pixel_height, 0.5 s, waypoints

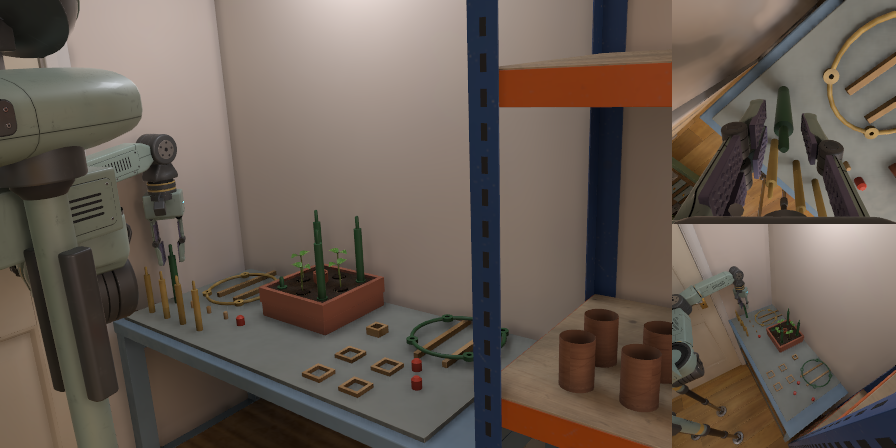R -412 416 1413, 0 100 0, 99 0 14, 32. Base. Camera 543, -2 25 97, 100 7 0

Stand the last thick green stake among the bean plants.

R172261110499500501479 B500500500
